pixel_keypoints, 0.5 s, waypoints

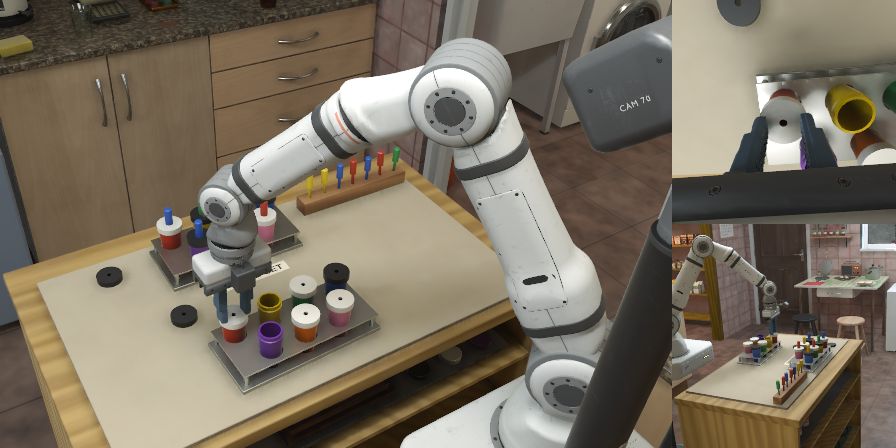R -162 136 1147, -6 79 61, 82 -31 48, 30. Base. Camera 1815, 5 -79 -61

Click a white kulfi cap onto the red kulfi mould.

R390526499378622499407605499 B500500500
